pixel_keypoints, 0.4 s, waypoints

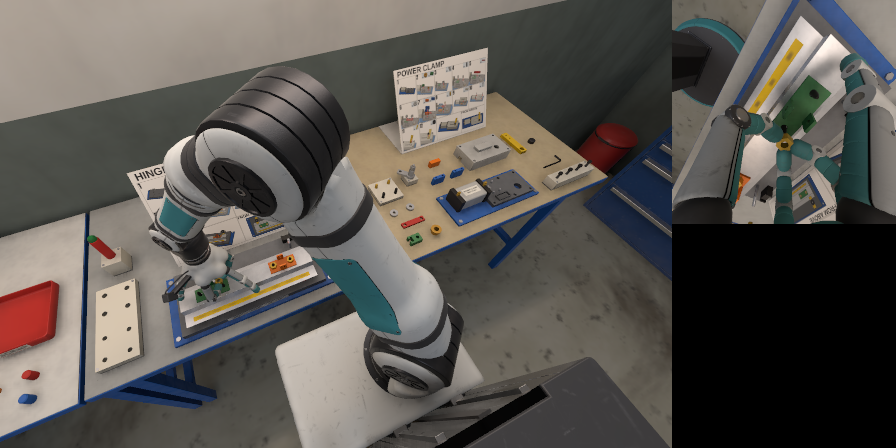R -300 150 765, 1 57 83, -11 -82 56, 14, tips 0 -16 133, 94 -30 143, 9 12 132, -9 12 133, -93 -31 143. Base. Head -23 55. Camera 818, 0 -57 -82

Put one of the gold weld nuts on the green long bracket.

R369555510385592514386582503t500503498i500500500m499498499r502497498l499500500 B500500500
